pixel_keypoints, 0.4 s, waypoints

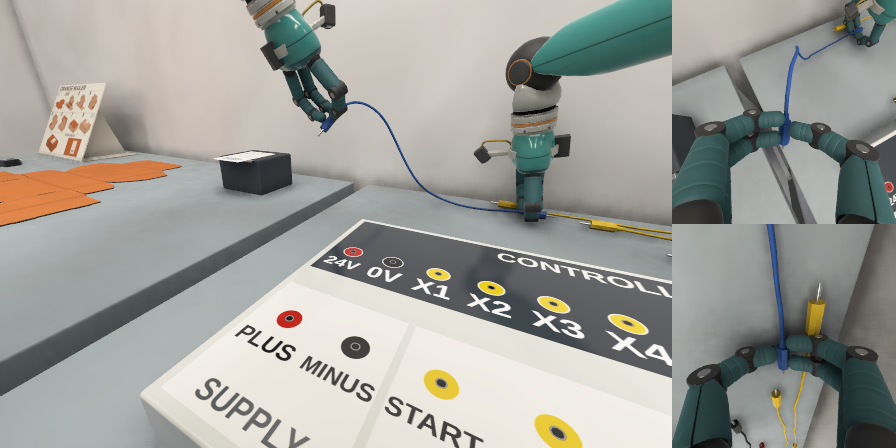R 339 -16 498, 25 87 42, 46 -49 74, 8, tips 0 -15 130, 12 10 131, -12 12 131. L -5 -169 455, 47 67 58, 52 32 -79, 5, tips 0 13 131, 12 -8 132, -12 -11 131. Base. Head 0 23. Camera 983, 0 -92 -39

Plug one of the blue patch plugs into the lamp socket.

R695381497692487504691480492t500519487i500485490m500483490 L452224499498341505491340496t500481485i500513492m500518488 B500500500
